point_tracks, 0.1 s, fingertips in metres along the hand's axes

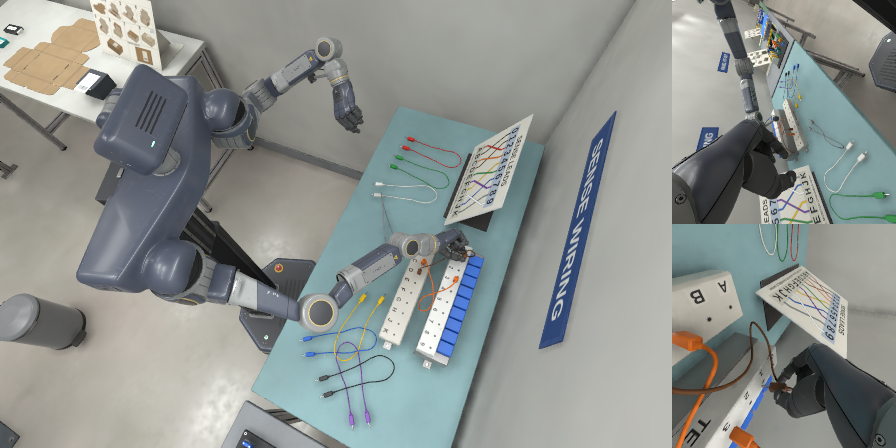R 385 96 1118, 75 60 28, 46 -78 44, 0, tips 15 37 124, 18 59 125, 7 45 63, -10 44 55, -22 42 51. L 71 -313 1165, 64 47 61, 27 -88 39, 10, tips 15 -29 124, 15 -65 126, 7 -44 74, -10 -41 66, -21 -39 60. Base. Camera 1222, -12 -43 -89
0: (434.9, 231.3, 1.085)
1: (460.5, 257.3, 1.113)
2: (462.5, 252.0, 1.122)
3 thumb: (0.015, 0.037, 0.124)
4 index: (0.018, 0.059, 0.125)
5 middle: (0.007, 0.045, 0.063)
6 ring: (-0.010, 0.044, 0.055)
7 little: (-0.022, 0.042, 0.051)
10: (332.8, 98.9, 1.092)
11: (358.5, 120.7, 1.170)
12: (356.1, 128.0, 1.159)
13 thumb: (0.015, -0.029, 0.124)
14 index: (0.015, -0.065, 0.126)
15 middle: (0.007, -0.044, 0.074)
16 ring: (-0.010, -0.041, 0.066)
17 little: (-0.021, -0.039, 0.060)
base: (0.000, 0.000, 0.000)

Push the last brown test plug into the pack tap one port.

0: (435.2, 230.7, 1.079)
1: (461.0, 256.9, 1.108)
2: (463.0, 251.5, 1.117)
3 thumb: (0.016, 0.047, 0.121)
4 index: (0.017, 0.048, 0.121)
7 little: (-0.021, 0.041, 0.052)
10: (332.7, 98.9, 1.092)
11: (358.4, 120.6, 1.170)
12: (356.1, 128.0, 1.159)
14 index: (0.015, -0.064, 0.125)
